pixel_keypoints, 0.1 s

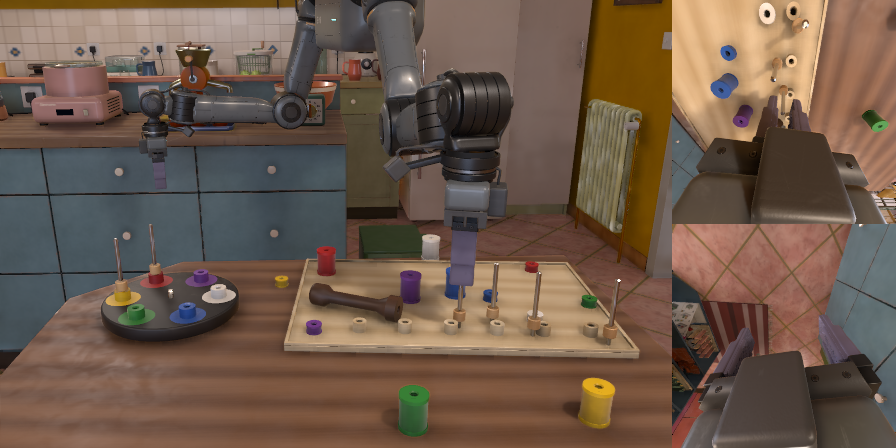R -482 -121 1675, 1 95 31, -28 -30 91, 94. L 159 59 767, 1 95 32, -23 31 -92, 20. Base. Camera 1247, -1 -95 -31

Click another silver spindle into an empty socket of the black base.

R321368500 L629463512623609512624589511 B500500500
